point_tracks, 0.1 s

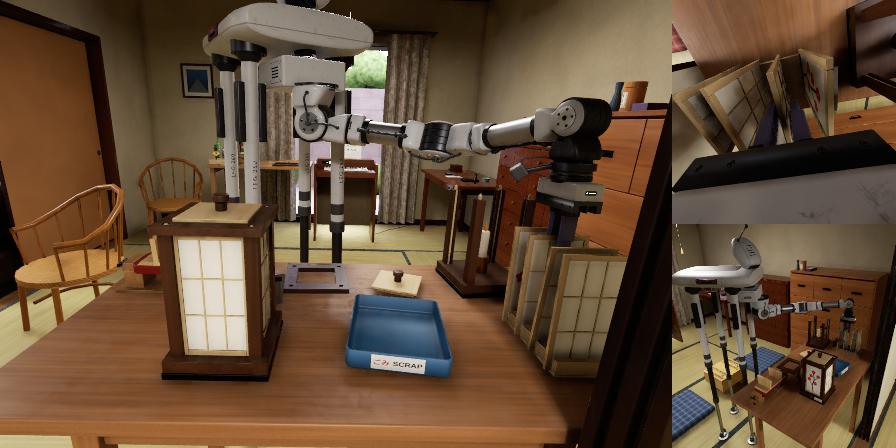R 401 42 644, -3 97 23, -1 -23 97, 18. Base. Camera 386, 3 -96 -27
0: (568.7, 179.9, 0.616)
1: (563.5, 249.4, 0.625)
2: (550.7, 243.3, 0.662)
base: (0.000, 0.000, 0.000)

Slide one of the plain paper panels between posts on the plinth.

0: (568.7, 179.9, 0.616)
1: (562.2, 248.8, 0.629)
2: (551.8, 243.8, 0.659)
